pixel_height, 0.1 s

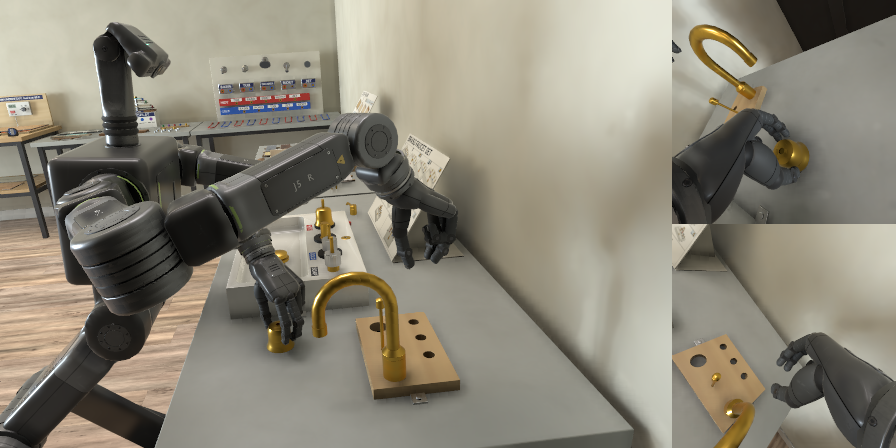R 112 297 679, 0 100 1, 88 -1 48, 27, tips 15 26 125, 24 68 126, 6 68 125, -10 41 66, -21 39 60. L -139 482 794, 0 100 0, -68 0 74, 49, tips 15 -15 124, 24 -79 126, 6 -79 125, -10 -40 66, -21 -39 59. Base. Camera 519, -2 33 94, 100 6 0

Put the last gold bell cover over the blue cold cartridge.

R420255221500500500499t500500500i500499500m500500500r500500500l500500500 L278331030500500500500t500500500i500500500r500500500l500500499 B500500500
